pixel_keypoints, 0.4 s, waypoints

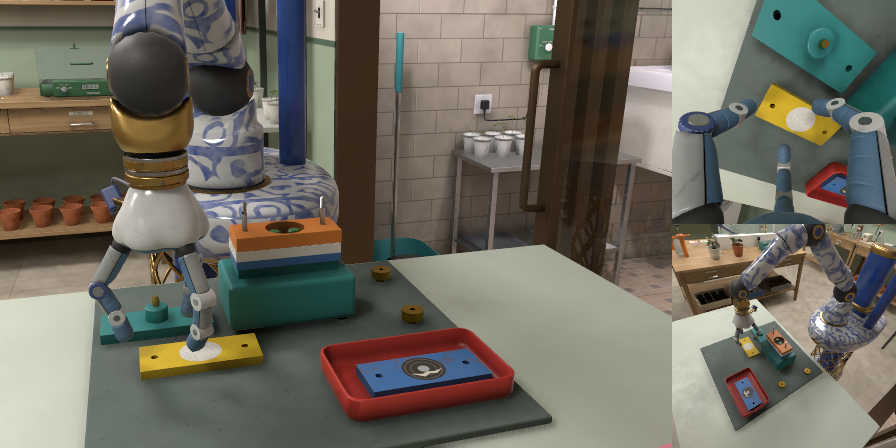R -171 102 701, 0 95 31, 96 -9 27, 71, tips 0 -43 146, 38 22 147, -38 22 146. Base. Camera 365, 1 -95 -30

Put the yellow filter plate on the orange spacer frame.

R327521513288693512382674512t500500500i501500500m500500500 B500500500
